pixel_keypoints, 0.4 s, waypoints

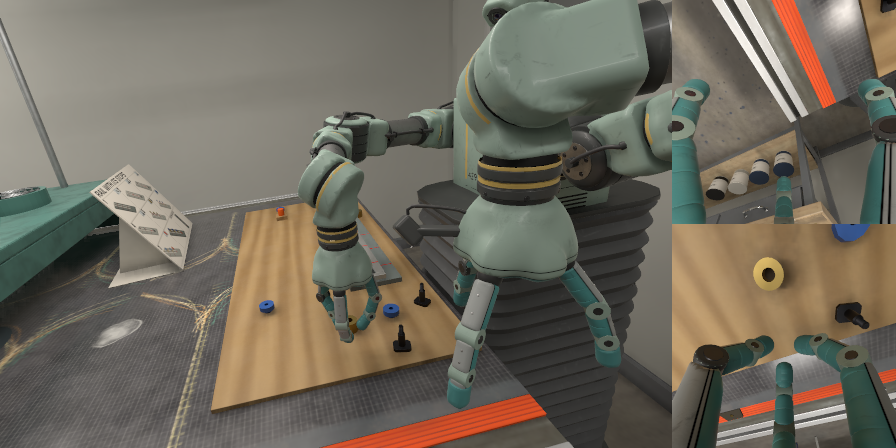R 22 165 576, 12 92 36, 76 15 -63, 24, tips 0 -20 147, 17 10 147, -17 10 147. L 164 113 342, 12 92 36, -19 -34 92, 142, tips 0 82 147, 71 -41 147, -71 -41 147. Base. Camera 436, -12 -93 -36

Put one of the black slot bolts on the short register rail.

R514546500510637503533651497t500500500i500500500m500500500 L685519460 B500501500
